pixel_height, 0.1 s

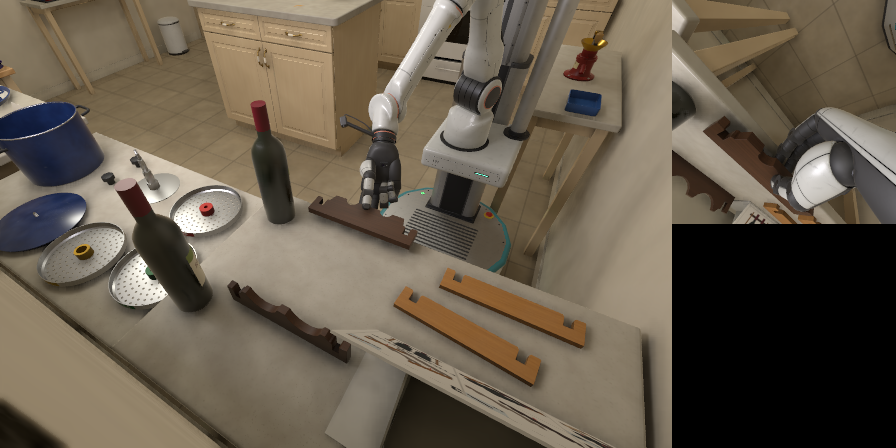R 58 569 608, -18 0 -98, 0 100 0, 10, tips 22 53 175, 33 85 177, 9 85 177, -14 59 81, -31 59 73. Base. Camera 595, -2 72 70, 100 3 0

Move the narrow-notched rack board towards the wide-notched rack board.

R366205034500500500490t502520492i498488496m499488495r500501499l501500500 B500500500
